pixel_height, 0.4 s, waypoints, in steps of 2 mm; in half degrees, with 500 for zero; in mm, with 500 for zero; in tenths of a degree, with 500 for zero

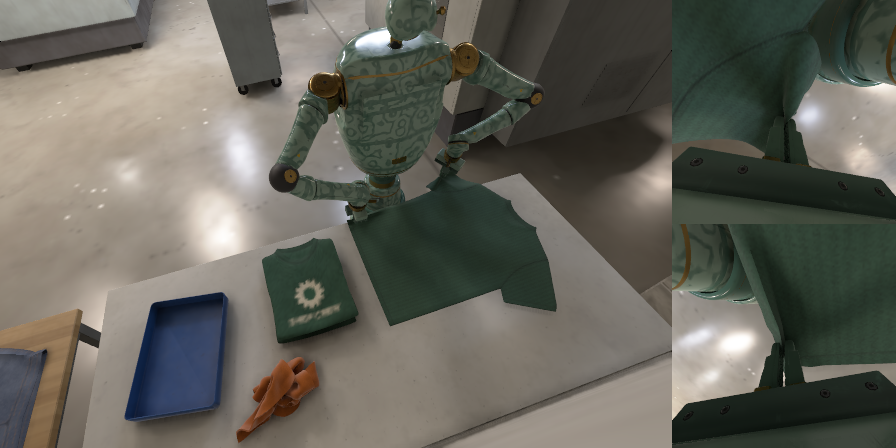R 9 1027 811, -6 97 22, 29 23 -93, 5. L 413 1028 1046, -5 98 19, -75 -16 64, 3. Base. Camera 1853, -6 79 61, 100 7 0

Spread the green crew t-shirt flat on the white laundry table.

R355217413500500500501 L442173413501500500497 B500500500
